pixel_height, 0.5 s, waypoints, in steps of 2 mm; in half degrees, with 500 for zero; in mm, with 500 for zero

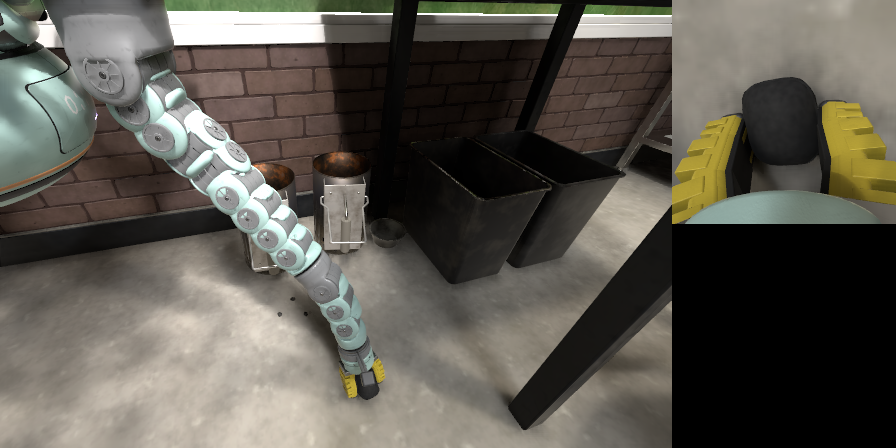R 77 699 337, 25 94 -24, -89 12 -43, 43. Camera 719, 1 60 80, 100 -2 0

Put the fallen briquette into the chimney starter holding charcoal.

R350377010499500500491
